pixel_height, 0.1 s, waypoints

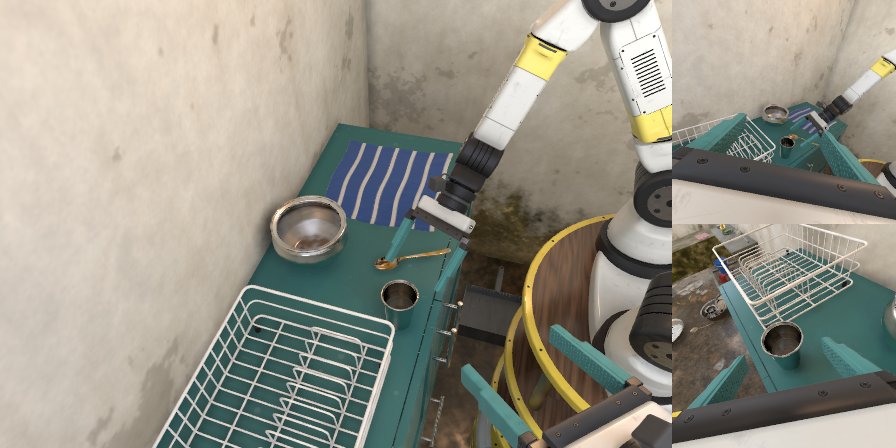R 98 839 624, -51 64 -57, -74 0 67, 110. L 162 533 269, -42 29 86, 91 8 41, 110. Camera 963, -5 74 67, 100 7 0

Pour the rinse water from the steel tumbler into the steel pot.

R414270123500500500500 L516357431500500500500
